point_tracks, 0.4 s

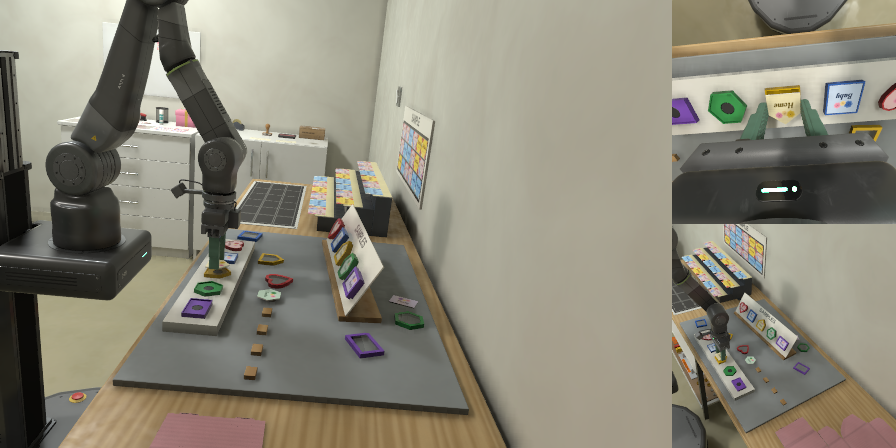R -259 76 1117, -10 95 29, 0 -29 96, 44. Base. Camera 487, 10 -95 -29
0: (217.9, 204.9, 1.082)
1: (212.6, 263.4, 1.087)
2: (219.0, 252.9, 1.148)
base: (0.000, 0.000, 0.000)

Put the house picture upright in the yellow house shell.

0: (218.2, 207.8, 1.084)
1: (213.1, 265.9, 1.090)
2: (219.1, 255.9, 1.148)
